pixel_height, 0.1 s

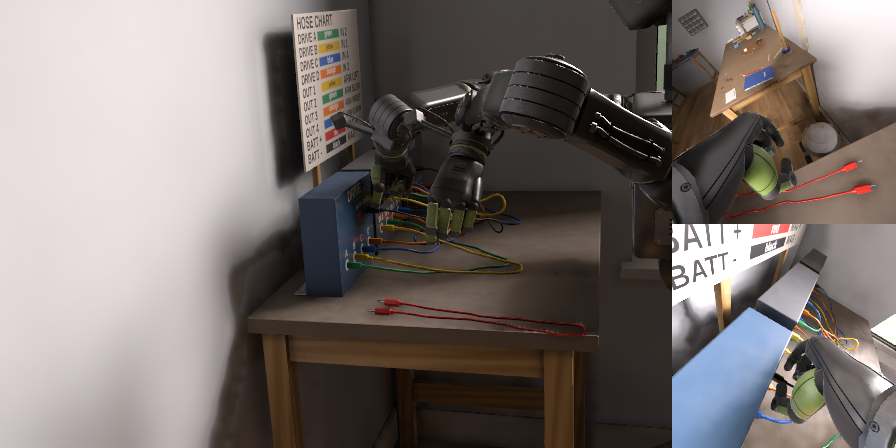R 56 386 1553, -22 97 1, 27 5 96, 10, tips 18 29 106, 18 65 107, 7 43 71, -10 41 62, -21 40 56. L 128 366 1222, -22 97 8, 31 -1 95, 9, tips 18 -30 106, 18 -65 108, 7 -43 74, -10 -40 66, -22 -39 59. Base. Camera 504, -2 26 97, 100 7 0

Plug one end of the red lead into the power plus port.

R391201132500502500499t500500500i500500500m500501503r500500503l501500502 L434242137500500500501t499500500i500500499m500500500r500500500l500500500 B500500500
